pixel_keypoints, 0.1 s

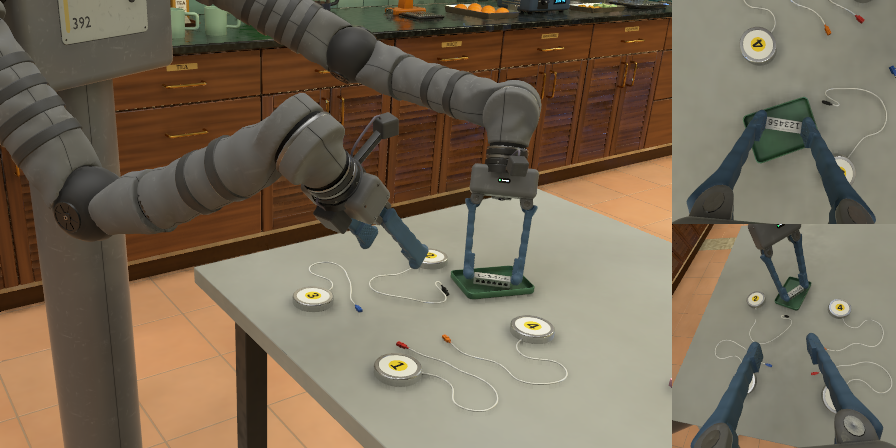R 74 27 1006, 45 48 75, 73 28 -62, 70. L 241 74 1156, -12 99 -1, -97 -12 19, 54. Camera 534, 3 -92 -39

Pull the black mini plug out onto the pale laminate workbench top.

R512463495526514496578544496 L664458500626567502683579499
